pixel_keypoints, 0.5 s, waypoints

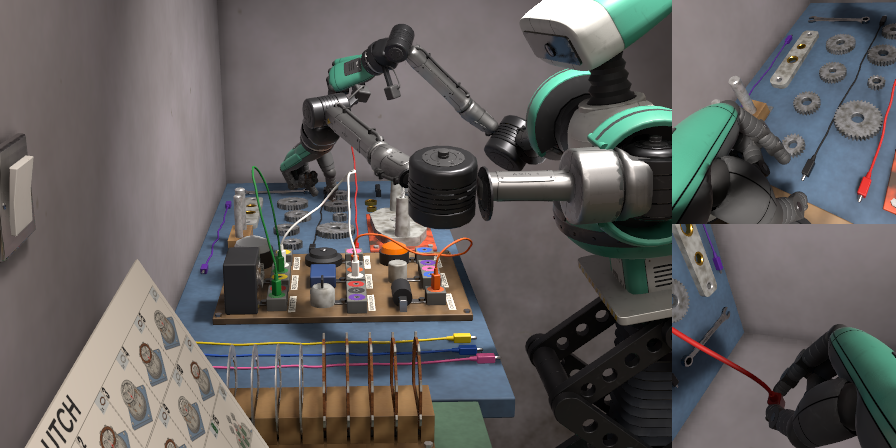R 17 -263 2120, -3 44 90, -100 2 -5, 1, tips 15 36 124, 16 58 125, 6 45 64, -10 43 57, -22 41 52. L -26 -59 1779, 28 80 52, 71 20 -68, 16, tips 15 -25 124, 15 -69 125, 6 -43 74, -10 -40 66, -21 -39 59. Base. Camera 591, -2 -96 -29

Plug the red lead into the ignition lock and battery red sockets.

R522203446508259446501259444t501511497i502489496m500500500r500500500l501500501 L466387504494471503478465505t501500500i500501500m500500499l500500500 B500500500
